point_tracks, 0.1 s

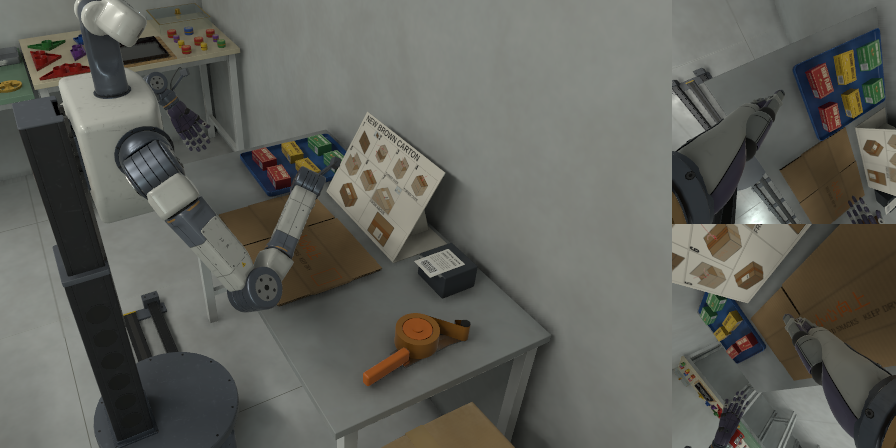R -128 -119 1771, -54 -41 73, 35 68 64, 30, tips 56 104 74, 26 143 97, 5 153 102, -18 145 98, -39 120 89. L -427 -296 2033, 75 63 -20, 6 -35 -93, 28, tips 56 -104 74, 26 -140 101, 5 -154 102, -17 -144 98, -39 -120 89. Base. Camera 1154, 0 -80 -59
0: (311.9, 197.5, 1.684)
1: (286.7, 175.2, 1.755)
2: (293.5, 187.8, 1.787)
3: (0.056, 0.104, 0.074)
4: (0.026, 0.143, 0.097)
5: (0.005, 0.153, 0.102)
6: (-0.018, 0.145, 0.098)
7: (-0.039, 0.120, 0.089)
10: (179.5, 110.9, 2.056)
11: (204.0, 129.1, 2.011)
12: (206.1, 136.3, 2.055)
13: (0.056, -0.104, 0.074)
14: (0.026, -0.140, 0.101)
15: (0.005, -0.154, 0.102)
16: (-0.017, -0.144, 0.098)
17: (-0.039, -0.120, 0.089)
base: (0.000, 0.000, 0.000)

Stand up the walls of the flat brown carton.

0: (312.0, 197.5, 1.683)
1: (286.8, 175.2, 1.755)
2: (293.7, 187.9, 1.787)
5: (0.004, 0.153, 0.102)
7: (-0.039, 0.122, 0.086)
10: (179.6, 110.8, 2.056)
11: (204.1, 129.1, 2.010)
12: (206.1, 136.3, 2.055)
14: (0.026, -0.143, 0.097)
17: (-0.039, -0.122, 0.086)
base: (0.000, -0.014, -0.027)
